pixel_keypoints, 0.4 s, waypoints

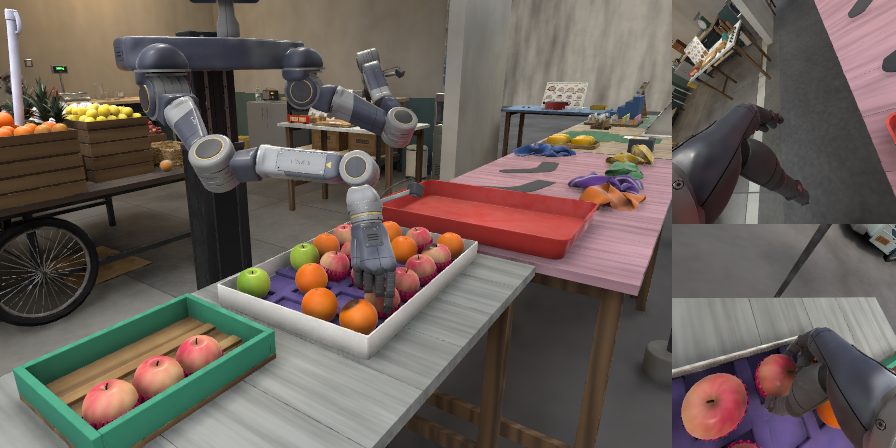R 87 133 892, 6 88 47, 13 46 -88, 40, tips 15 9 125, 15 85 126, 6 44 71, -10 40 62, -21 39 57. L 157 -366 1703, 1 95 31, -32 30 -90, 96, tips 15 12 123, 21 -106 124, 4 -106 125, -13 -107 122, -28 -104 102. Base. Camera 1257, -1 -95 -31

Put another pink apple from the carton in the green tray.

R539484476537561471542581484t501518498i501481498m500500496r500500496l500500497 L543295500 B500500500
